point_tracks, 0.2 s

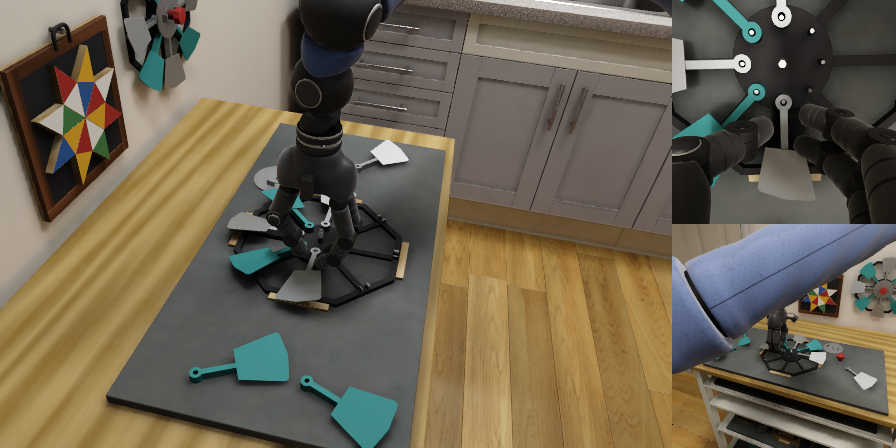R -35 36 852, -7 79 62, 96 23 -19, 20, tips 0 -21 177, 15 22 179, -15 20 178. Base. Camera 609, 7 -79 -61
0: (315.7, 180.5, 0.778)
1: (299.3, 244.0, 0.856)
2: (324.4, 250.3, 0.848)
3: (0.000, -0.021, 0.177)
4: (0.015, 0.022, 0.179)
5: (-0.015, 0.020, 0.178)
base: (0.000, 0.000, 0.000)

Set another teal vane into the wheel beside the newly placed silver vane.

0: (316.6, 170.1, 0.766)
1: (300.2, 235.7, 0.843)
2: (325.3, 241.7, 0.836)
3: (0.000, -0.021, 0.176)
4: (0.015, 0.021, 0.179)
